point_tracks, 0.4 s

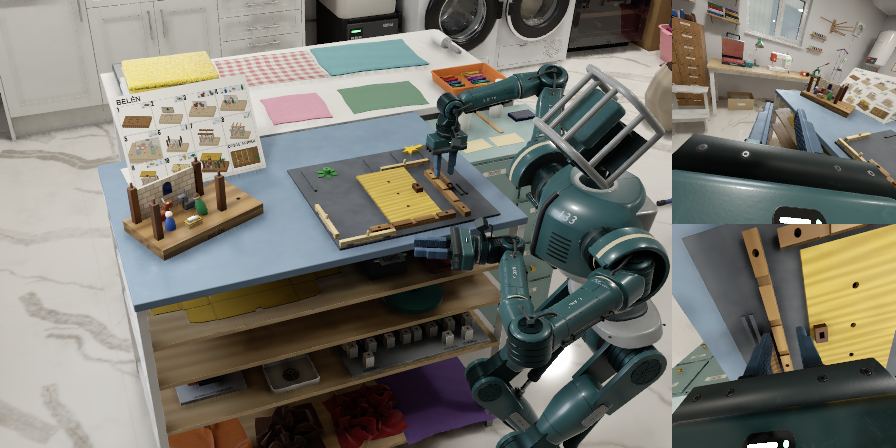R 317 -155 2288, -1 84 55, -93 19 -31, 34. L 193 54 1800, -100 -4 4, 5 -54 84, 30. Base. Camera 1225, 0 -83 -55
0: (446.4, 133.4, 2.222)
1: (451.0, 168.6, 2.296)
2: (434.7, 171.8, 2.280)
10: (470.7, 248.3, 1.795)
11: (418.1, 240.1, 1.821)
12: (418.8, 252.4, 1.779)
base: (0.000, 0.000, 0.000)

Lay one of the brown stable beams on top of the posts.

0: (446.0, 133.4, 2.222)
1: (450.7, 168.6, 2.296)
2: (434.4, 171.8, 2.280)
10: (470.1, 248.5, 1.795)
11: (417.5, 240.4, 1.821)
12: (418.2, 252.8, 1.779)
base: (-0.017, -0.003, 0.000)
